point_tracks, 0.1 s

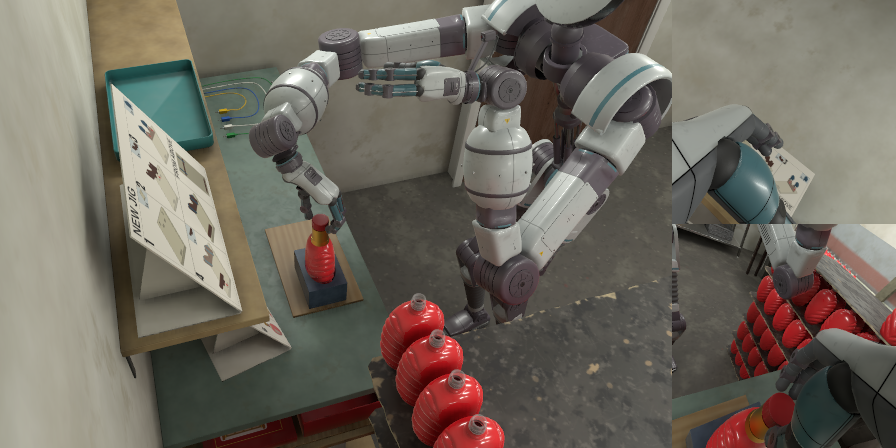R -39 -13 1539, -2 69 72, 85 39 -35, 46, tips 22 24 154, 33 91 155, 9 91 154. L 87 -301 1239, -91 -20 35, 40 -37 84, 119, tips 21 14 152, 30 -130 154, 6 -130 154. Base. Camera 2188, 3 -68 -73
0: (319.7, 182.2, 1.452)
1: (308.2, 212.7, 1.550)
2: (330.7, 223.2, 1.527)
3: (0.022, 0.024, 0.154)
4: (0.033, 0.091, 0.155)
5: (0.009, 0.091, 0.154)
10: (437.0, 79.5, 1.197)
11: (390.1, 66.7, 1.297)
12: (366.0, 78.4, 1.181)
13: (0.021, 0.014, 0.152)
14: (0.030, -0.130, 0.154)
15: (0.006, -0.130, 0.154)
base: (0.000, 0.000, 0.000)

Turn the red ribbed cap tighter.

0: (319.9, 181.9, 1.451)
1: (308.2, 212.0, 1.550)
2: (330.7, 222.6, 1.528)
10: (437.1, 78.7, 1.198)
11: (390.2, 65.9, 1.298)
12: (366.2, 77.5, 1.182)
